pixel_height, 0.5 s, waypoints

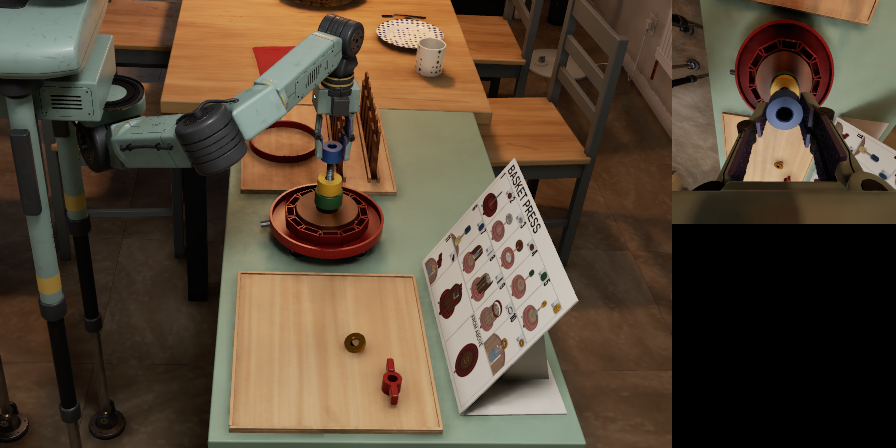R 57 966 1580, 0 100 0, 98 0 22, 39. Base. Camera 1187, 4 59 81, 100 -7 0

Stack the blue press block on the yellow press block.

R329166176500500500488
